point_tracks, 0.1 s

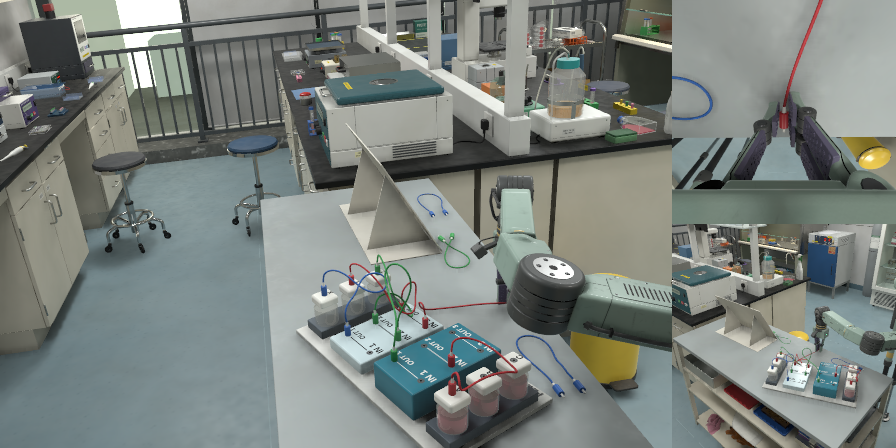R 374 160 1332, 8 91 41, -13 -40 91, 11. Base. Camera 750, -8 -91 -41
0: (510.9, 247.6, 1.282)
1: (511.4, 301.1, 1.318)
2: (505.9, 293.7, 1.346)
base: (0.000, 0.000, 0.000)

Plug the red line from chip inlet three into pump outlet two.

0: (510.6, 234.4, 1.258)
1: (507.3, 289.4, 1.294)
2: (502.1, 282.7, 1.320)
